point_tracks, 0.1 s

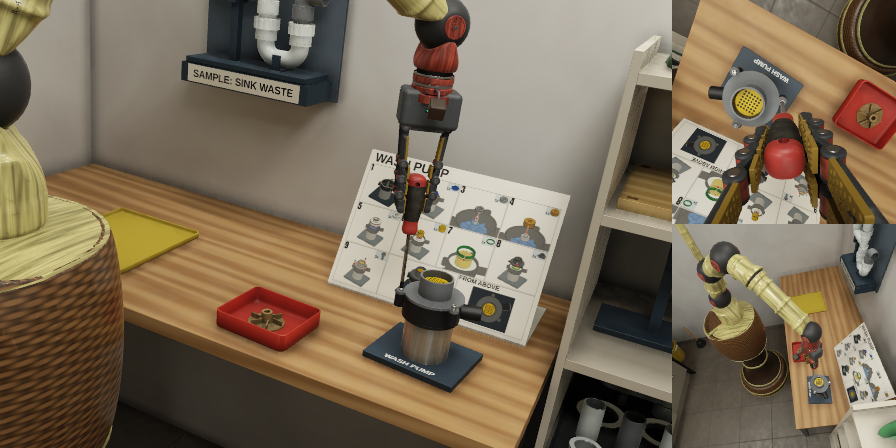R 127 -42 1189, -11 93 36, -99 -9 -8, 30. Base. Camera 666, 11 -93 -36
0: (424.7, 125.4, 1.147)
1: (428.3, 198.8, 1.191)
2: (397.8, 195.9, 1.187)
base: (0.000, 0.000, 0.000)

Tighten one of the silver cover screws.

0: (424.8, 127.3, 1.149)
1: (425.5, 201.5, 1.186)
2: (400.9, 196.5, 1.196)
